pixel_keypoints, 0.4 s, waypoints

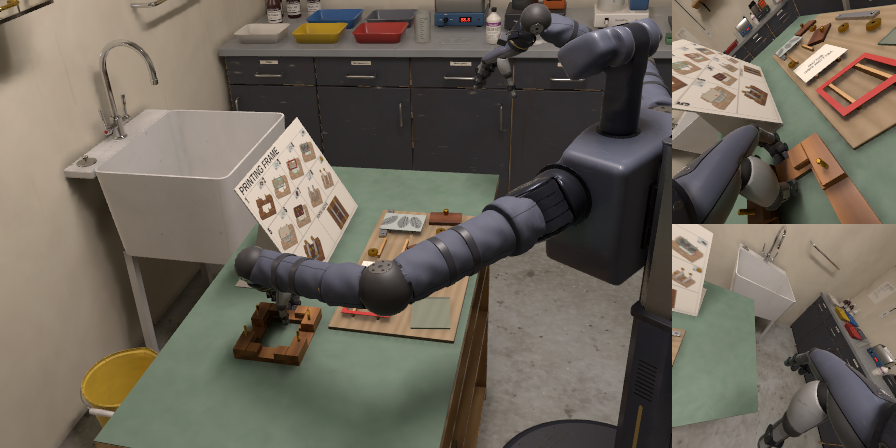R 419 -354 1907, 8 86 49, -65 -33 68, 96, tips 15 -12 123, 21 106 124, 4 106 125, -13 107 122, -28 104 102. L -104 196 1596, 9 86 50, -26 50 -82, 27, tips 15 -25 124, 24 -67 125, 7 -67 125, -10 -40 60, -21 -40 55. Base. Camera 966, -8 -86 -50

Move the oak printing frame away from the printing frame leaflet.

R658231500 L445548491449624494454611487t503470489i498518494m499514494r500499497l500499498 B500500499
